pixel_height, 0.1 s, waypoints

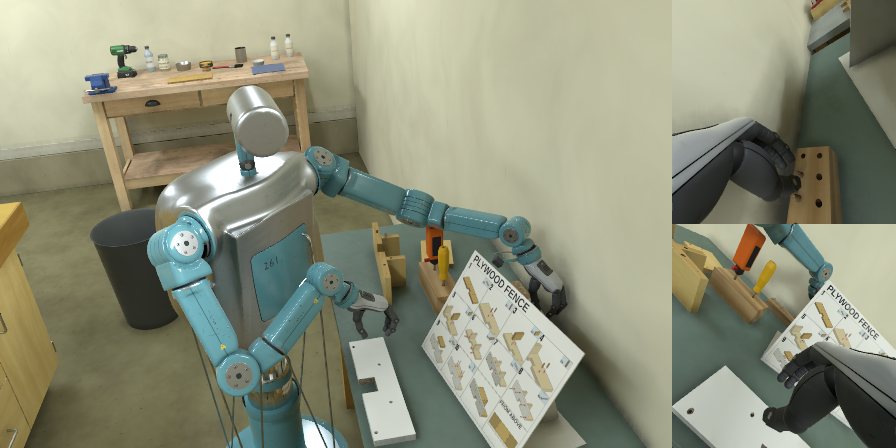R 24 937 1168, 5 100 1, 98 -5 19, 40, tips 15 19 124, 21 74 125, 4 75 126. L 471 978 1264, 0 100 0, -74 0 67, 19, tips 15 -30 124, 24 -64 126, 6 -64 125. Base. Camera 1055, -4 47 88, 100 8 0

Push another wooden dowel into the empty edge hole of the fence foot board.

R375330117500500500501t500500500i500500500m500500500 L543312066499500501501t500500500i500500500m500500500 B500500500
